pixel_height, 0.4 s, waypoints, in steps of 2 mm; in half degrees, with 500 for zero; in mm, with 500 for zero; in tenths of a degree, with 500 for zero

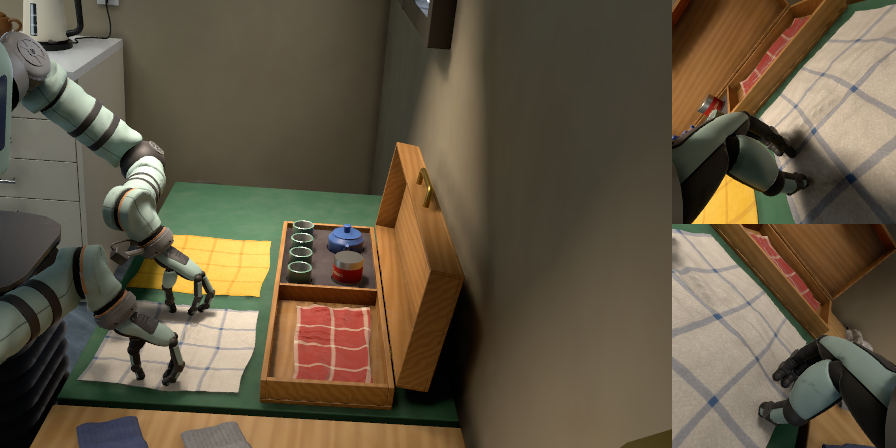R -223 690 964, 2 100 0, 100 -2 -3, 27, tips 12 14 104, 18 52 105, 3 54 106. L -219 689 1169, 0 100 0, -100 0 2, 28, tips 13 -18 105, 18 -51 106, 3 -66 105. Base. Camera 1483, 3 40 92, 100 -8 0

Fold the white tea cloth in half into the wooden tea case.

R157375395500500500496t500500500i500492500m500499499 L185307396500500500494t500498499i500510499m500500500 B500500500
